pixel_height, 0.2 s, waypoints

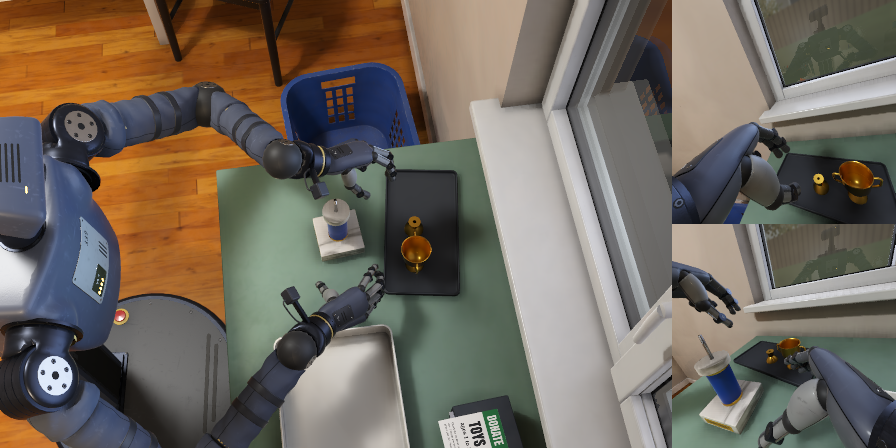R -44 1524 617, -3 63 77, 97 -18 18, 96, tips 15 -12 123, 21 106 124, 4 106 125, -13 107 122, -28 104 102. L 19 1416 775, 44 89 -13, -78 31 -54, 45, tips 15 -17 125, 23 -77 125, 6 -77 126, -10 -41 66, -21 -39 59. Base. Camera 1607, -4 90 44, 100 4 0

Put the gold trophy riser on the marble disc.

R347277083 L395187164492511507501t500500500m500500500r500500499l501500500
